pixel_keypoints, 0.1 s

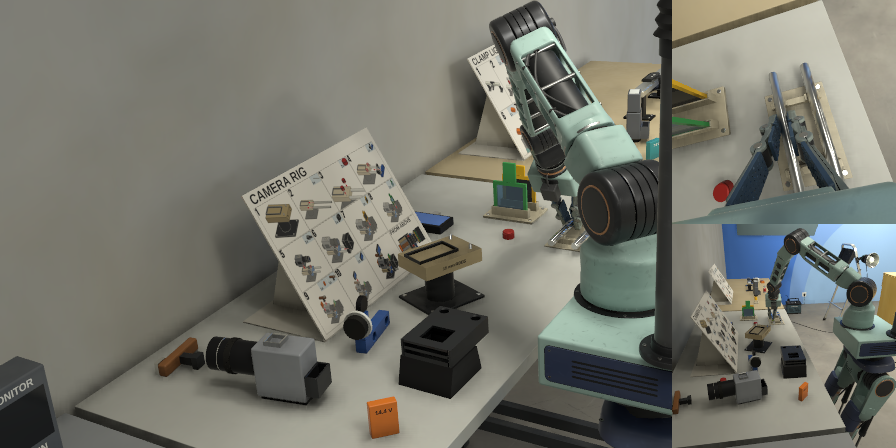R 504 -10 2130, 37 60 71, 83 13 -54, 13. Base. Camera 870, -10 -92 -38

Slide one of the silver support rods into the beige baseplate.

R721431497728482496737483499 B500500500
